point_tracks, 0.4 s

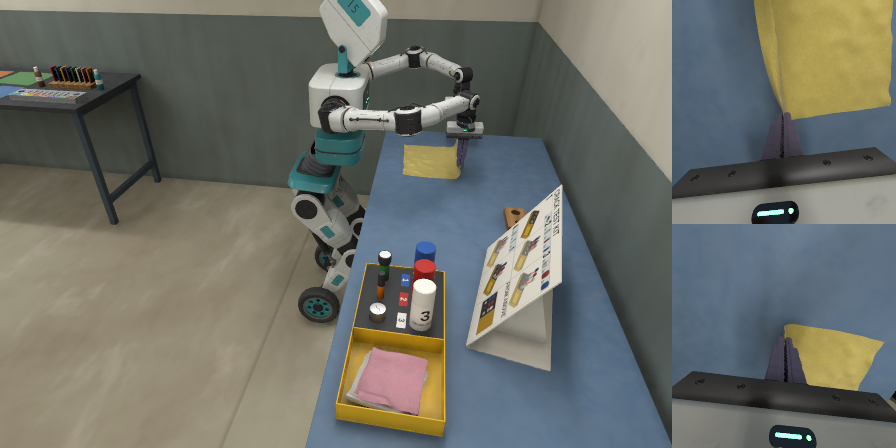R 487 -240 1786, 6 77 63, -98 -6 16, 2. L 529 -384 1992, 3 87 49, -98 -6 17, 2. Base. Camera 888, -1 -82 -57
0: (462.8, 134.2, 1.710)
1: (462.2, 161.8, 1.784)
2: (456.3, 161.6, 1.788)
10: (458.9, 107.8, 1.934)
11: (453.5, 135.1, 1.994)
12: (458.7, 135.2, 1.991)
base: (0.000, 0.000, 0.000)

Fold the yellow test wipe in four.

0: (451.8, 126.3, 1.702)
1: (453.7, 154.4, 1.773)
2: (447.0, 154.5, 1.778)
10: (449.2, 101.1, 1.922)
11: (445.2, 128.6, 1.984)
12: (451.0, 128.5, 1.979)
